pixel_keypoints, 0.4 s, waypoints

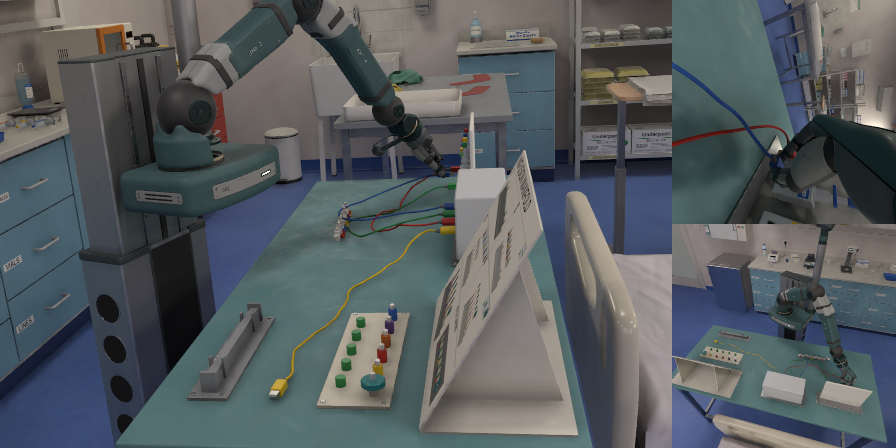R 265 -130 2033, 62 78 9, 22 -29 93, 3, tips 15 35 124, 15 61 126, 6 45 62. Base. Camera 554, -8 -95 -29

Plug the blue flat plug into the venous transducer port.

R580364498608423500608420497t500512497i502486496m500499501 B500500499
